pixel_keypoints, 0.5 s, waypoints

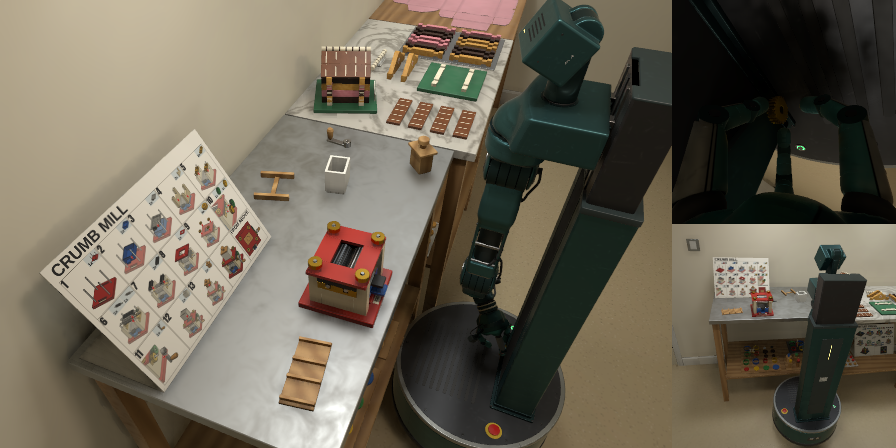R 529 393 1638, 35 77 54, -10 -54 84, 43, tips 0 -29 152, 26 15 152, -26 15 152. Base. Camera 1700, 0 -72 -69

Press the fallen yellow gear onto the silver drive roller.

R653645505664693502656669507t500500500i500500500m500500500
